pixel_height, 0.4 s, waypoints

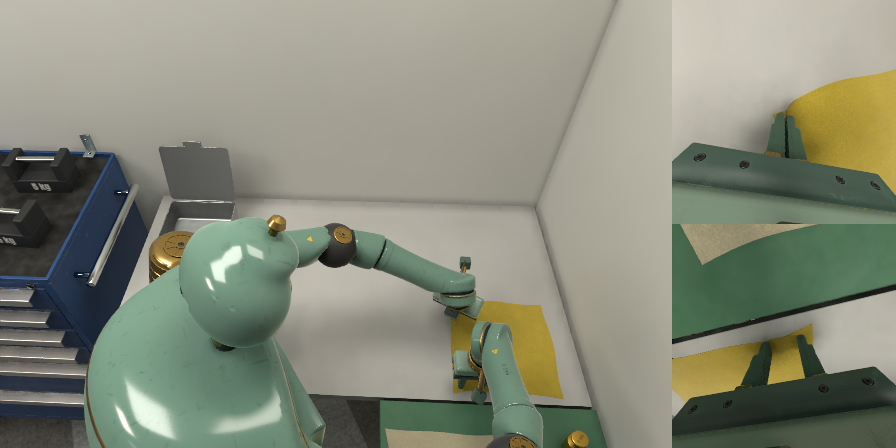R 299 1117 532, 0 100 6, -100 0 6, 36. L 302 1115 733, 22 91 36, 85 0 -53, 2. Base. Camera 1131, -1 74 68, 100 1 0

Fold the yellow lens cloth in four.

R470383009500500500496 L458308013500500500498 B500500500
